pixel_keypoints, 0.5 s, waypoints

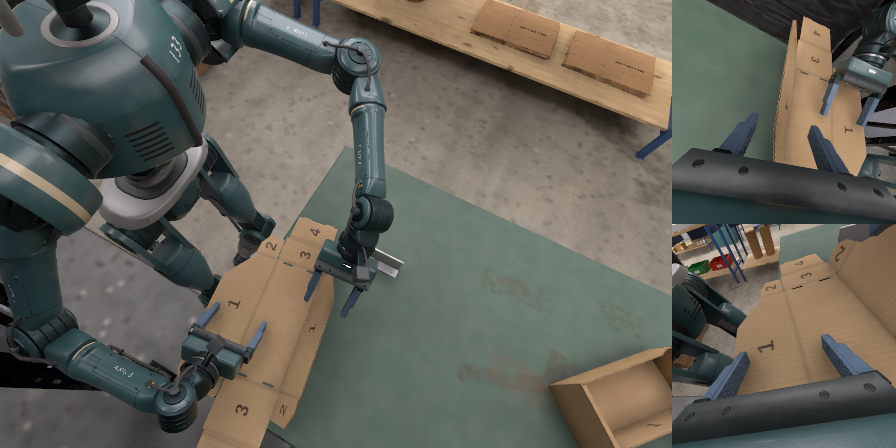R -209 202 754, 25 -47 85, 93 35 -8, 100. L -18 157 706, -39 84 38, -91 -41 -4, 70. Base. Camera 795, 6 -44 -89

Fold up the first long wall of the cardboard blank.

R372706507376622506429656510 L504537506465596514502619510 B500500500
